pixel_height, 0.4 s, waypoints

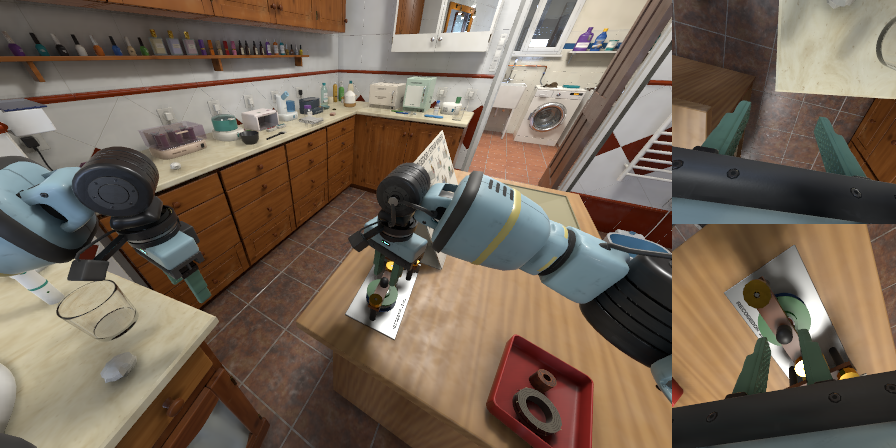R 109 383 323, 0 100 0, -68 0 73, 31. L -268 335 258, 1 100 1, -87 0 50, 69. Base. Head 9 37. Camera 487, 0 60 80, 100 0 0

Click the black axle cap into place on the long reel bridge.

R390263168500500500543 L188284151 B500500500
